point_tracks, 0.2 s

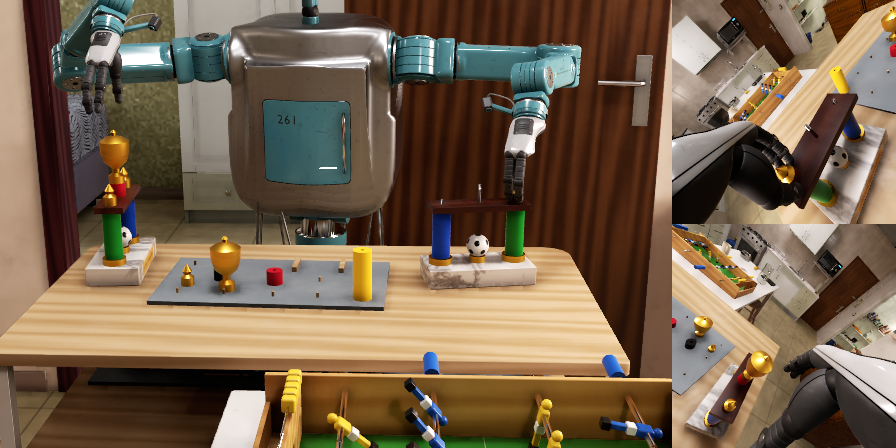R -449 -239 1939, 1 96 28, -18 27 -94, 96, tips 15 -12 123, 21 106 124, 4 106 125. L 333 -59 1833, 1 96 29, 26 -28 93, 25, tips 15 -27 124, 24 -67 126, 6 -67 125. Base. Camera 617, -1 -96 -27
0: (101.6, 39.2, 1.906)
1: (117.6, 96.7, 1.994)
2: (93.7, 105.9, 1.884)
3: (0.015, -0.012, 0.123)
4: (0.021, 0.106, 0.124)
5: (0.004, 0.106, 0.125)
10: (517.2, 127.3, 1.799)
11: (515.8, 188.1, 1.854)
12: (513.7, 194.2, 1.812)
13: (0.015, -0.027, 0.124)
14: (0.024, -0.067, 0.126)
15: (0.006, -0.067, 0.125)
base: (0.000, 0.000, 0.000)

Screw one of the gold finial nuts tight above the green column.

10: (518.0, 127.4, 1.798)
11: (511.0, 188.3, 1.853)
12: (519.5, 194.3, 1.810)
